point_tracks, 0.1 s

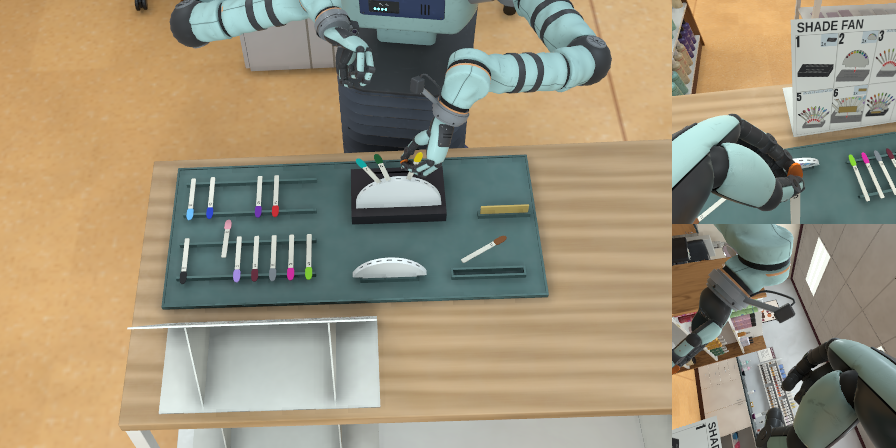R 35 -239 1615, 1 100 7, 56 5 -83, 11, tips 14 23 91, 15 56 91, 5 36 62. L 129 -117 1668, -62 25 75, -21 -97 15, 0, tips 14 -35 103, 17 -47 103, 4 -45 102. Base. Camera 1605, -6 -57 -82
0: (354.3, 19.4, 1.607)
1: (349.8, 88.7, 1.628)
2: (359.8, 87.4, 1.603)
3: (0.014, 0.023, 0.091)
4: (0.015, 0.056, 0.091)
5: (0.005, 0.036, 0.062)
10: (452.5, 138.3, 1.579)
11: (404.5, 153.9, 1.670)
12: (406.9, 164.4, 1.667)
13: (0.014, -0.035, 0.103)
14: (0.017, -0.047, 0.103)
15: (0.004, -0.045, 0.102)
base: (0.000, 0.000, 0.000)

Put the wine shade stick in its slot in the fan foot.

0: (338.3, 18.3, 1.569)
1: (328.8, 88.4, 1.600)
2: (335.4, 88.8, 1.571)
3: (0.014, 0.022, 0.091)
10: (480.9, 141.1, 1.619)
11: (424.4, 155.3, 1.693)
12: (426.2, 165.8, 1.689)
13: (0.015, -0.040, 0.102)
14: (0.018, -0.044, 0.102)
15: (0.004, -0.043, 0.102)
